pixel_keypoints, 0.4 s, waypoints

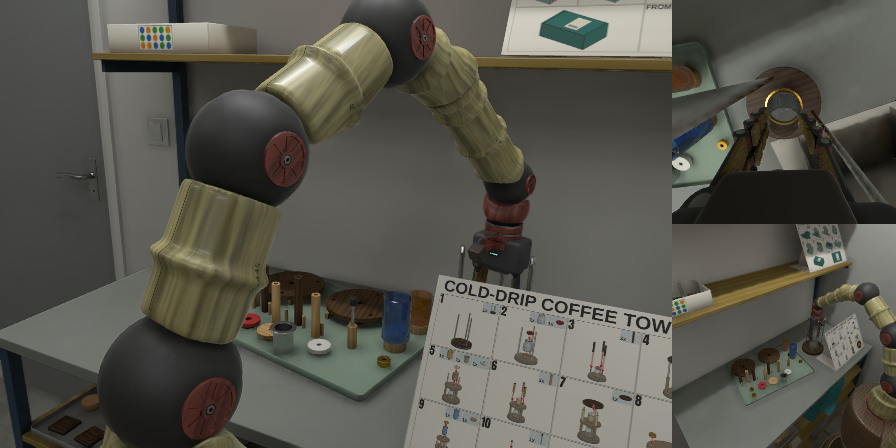R 292 191 993, -2 96 28, 72 21 -66, 50. Base. Camera 1397, 2 -96 -28

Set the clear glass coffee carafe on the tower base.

R661563501634641505674663497 B500500500
